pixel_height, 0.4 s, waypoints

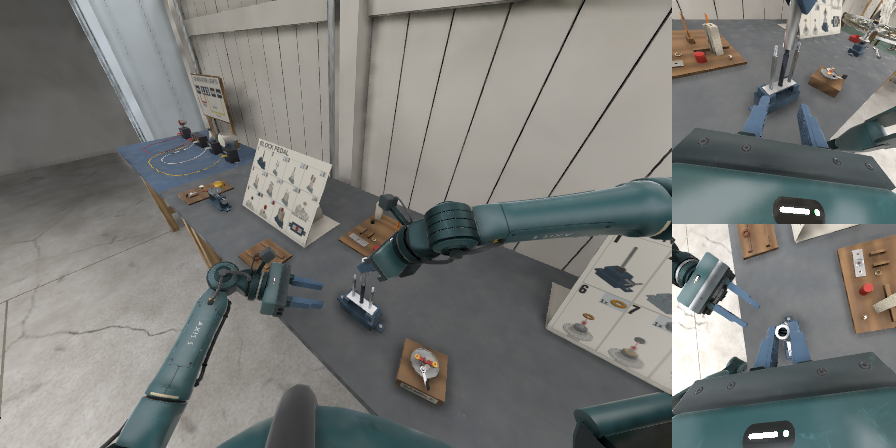R 66 361 333, -45 79 41, 67 0 74, 17. L -44 454 321, 94 34 5, 4 2 -100, 40. Base. Camera 549, 0 60 80, 100 0 0

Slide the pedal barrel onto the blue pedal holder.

R365266178500500500483 B500500500
